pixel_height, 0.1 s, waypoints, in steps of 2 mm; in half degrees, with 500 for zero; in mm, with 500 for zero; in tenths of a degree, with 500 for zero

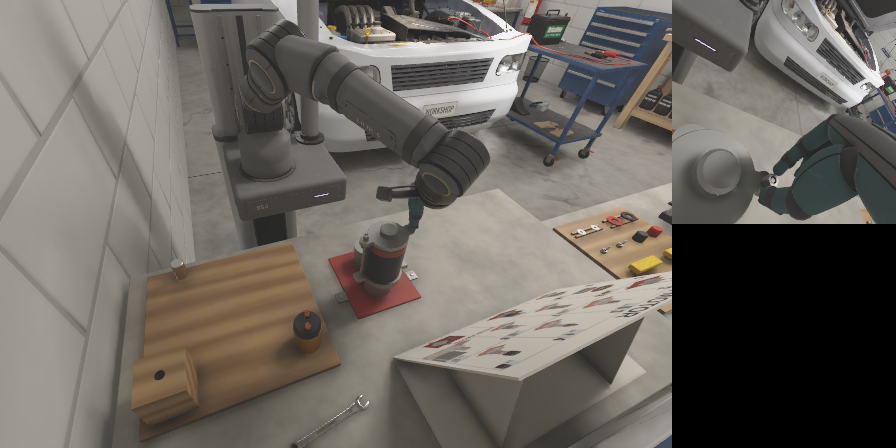R 158 382 436, 1 100 0, 18 0 98, 7, tips 12 25 105, 13 53 105, 6 37 63. Base. Camera 1379, 3 67 74, 100 -4 0

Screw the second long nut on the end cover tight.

R411222498500448501500t500500500i499500500m500499498 B500500500
